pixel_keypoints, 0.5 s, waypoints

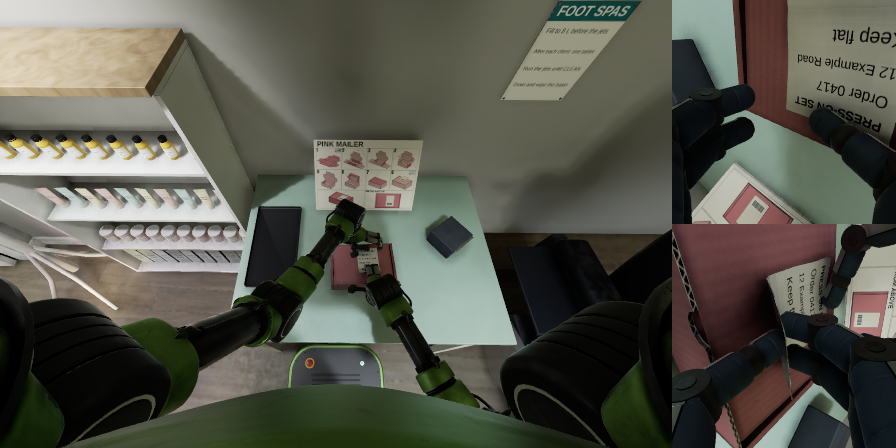R 118 164 913, -3 -34 94, -3 -94 -34, 0, tips 0 -6 144, 12 5 146, -12 5 145. L 131 83 956, 65 41 65, -76 29 58, 34, tips 0 25 145, 12 -26 146, -12 -26 146. Base. Head 0 60. Camera 976, 0 -50 -87

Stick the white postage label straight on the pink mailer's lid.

R539599500t500526483i500474483m500477487 L516528486528549490543543483t500505501i500500500m500500500 B500500500
